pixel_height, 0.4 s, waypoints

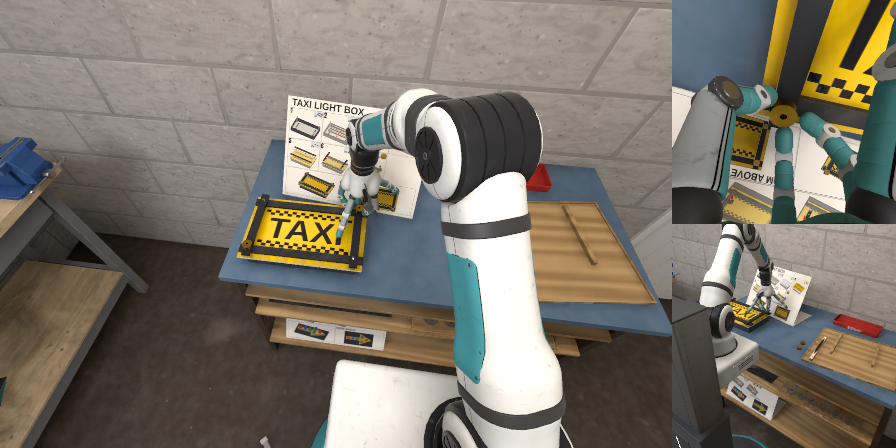R 67 709 590, 0 100 0, -67 0 74, 31, tips 0 -23 147, 110 -36 131, 14 18 146, -14 19 147, -112 -36 129. Base. Head 8 53. Camera 796, 0 80 60, 100 0 0

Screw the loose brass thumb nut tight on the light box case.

R358206087500505500477t500508500i502499498m495494501r505493500l501500501 B500500500 E500500
